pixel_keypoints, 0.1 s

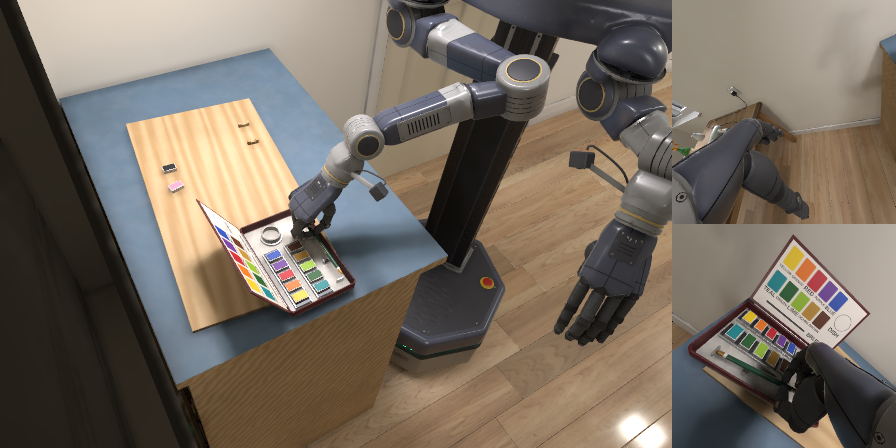R -50 23 1073, -6 63 77, -85 37 -37, 0, tips 18 37 106, 19 54 108, 6 45 65, -10 42 57, -22 41 52. L 352 111 767, -8 64 77, 51 -63 58, 96, tips 15 12 123, 21 -106 124, 4 -106 125, -13 -107 122, -28 -104 102. Base. Camera 877, 8 -64 -76

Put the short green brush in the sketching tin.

R476458505480512505469519503t500503498i501496497m500500501r500499500l501499501 L775538500
